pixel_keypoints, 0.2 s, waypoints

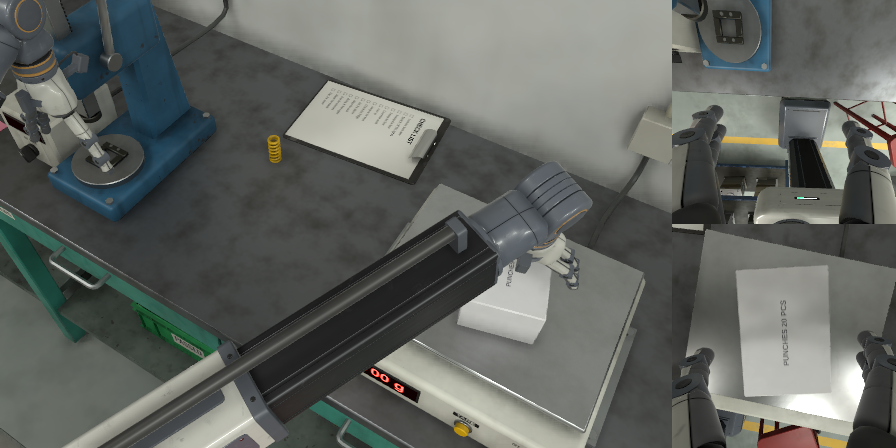R 263 57 920, 10 35 93, 95 23 -18, 126, tips 0 -85 139, 12 84 141, -12 86 139. L -418 -121 981, -1 63 78, 85 42 -32, 126, tips 0 75 145, 12 -74 147, -12 -74 147. Camera 961, 1 -63 -78

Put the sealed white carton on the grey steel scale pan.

R697500445629525452732563451t500500500i500499501m500498502 L209294500270411500204359500
